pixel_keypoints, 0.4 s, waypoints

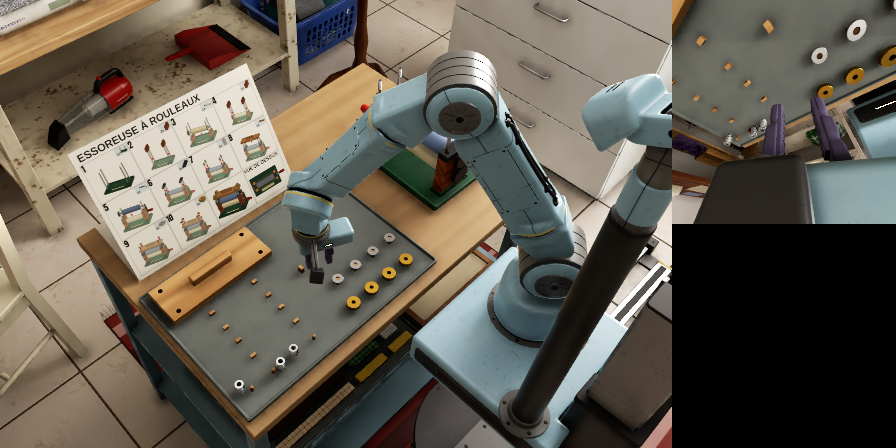R -46 73 1282, -1 62 78, 94 -26 21, 27. Base. Camera 1168, 0 -62 -78

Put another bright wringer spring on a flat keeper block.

R447625463438677467463671464
